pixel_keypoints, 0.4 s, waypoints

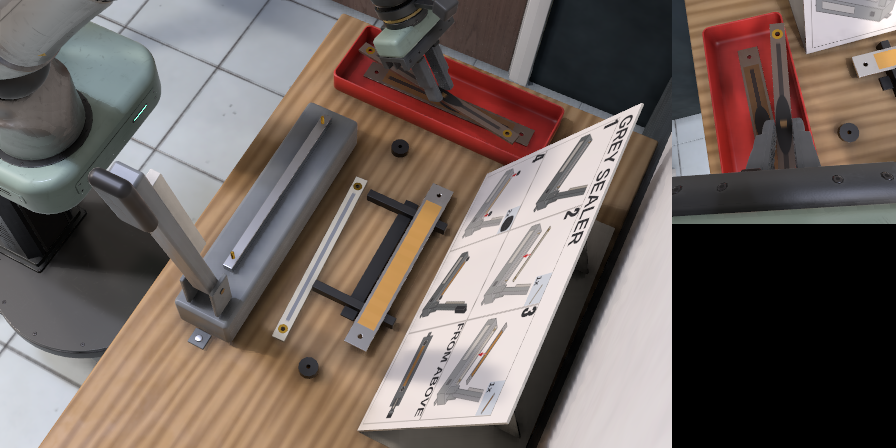R 147 -196 1288, 42 70 57, -61 69 -39, 17. Camera 1097, 0 -49 -87

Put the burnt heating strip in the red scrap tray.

R581188508618277508612291513
